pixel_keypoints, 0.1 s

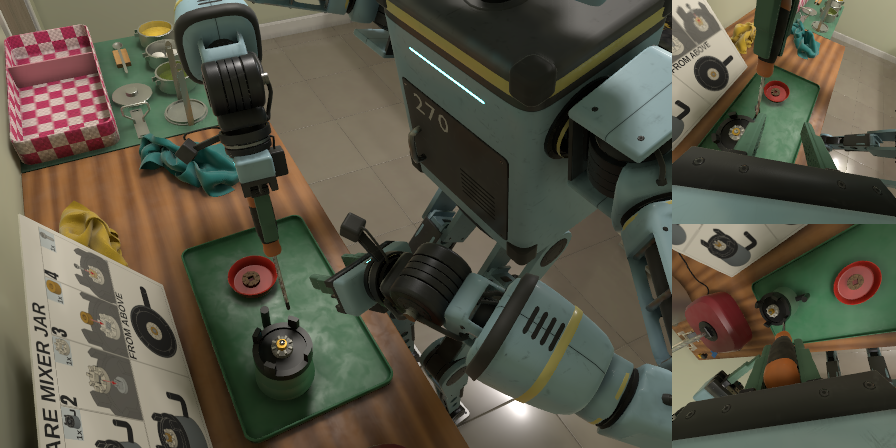R -99 5 765, 16 89 42, -25 -37 89, 29. L -2 68 754, -52 1 86, 76 -45 46, 50. Base. Camera 821, 2 -68 -73

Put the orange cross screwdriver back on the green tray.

R403372562432485561429482526 L523544515496523513460556514 B500500500
